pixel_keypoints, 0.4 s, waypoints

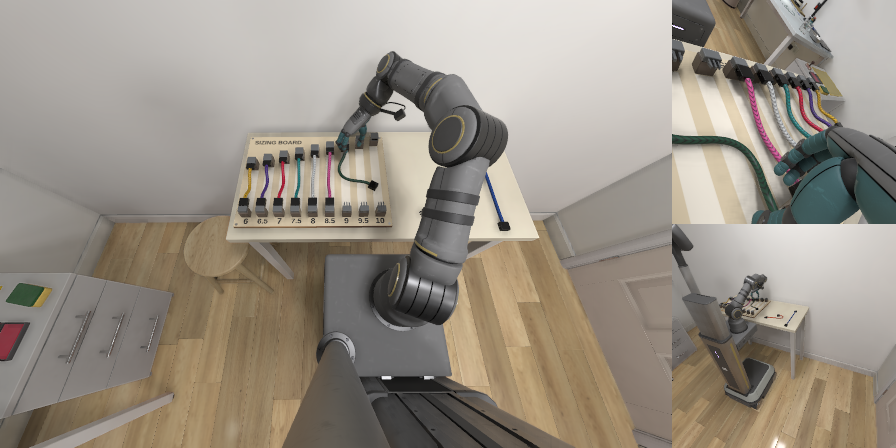R 50 -241 693, 0 41 91, -89 42 -19, 36, tips 13 15 104, 18 64 106, 4 64 105. Base. Head 0 66. Camera 1415, 0 -41 -91

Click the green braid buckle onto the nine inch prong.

R540372442538406461527430442t500500500i500500500m500500500 B500500500
